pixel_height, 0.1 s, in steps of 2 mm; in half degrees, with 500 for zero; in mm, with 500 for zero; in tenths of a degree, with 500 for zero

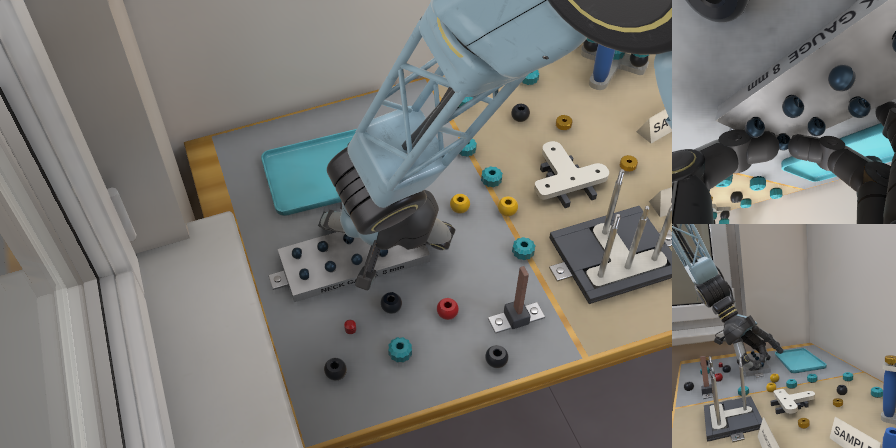R 15 910 715, 9 87 48, -91 -13 39, 7, tips 0 -17 158, 30 95 176, 0 14 160, -30 94 176. Base. Camera 1715, -6 78 62, 100 8 0

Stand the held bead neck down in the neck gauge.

R397224402500500500502t500499500i500501500m500501500r500501500 B500500500
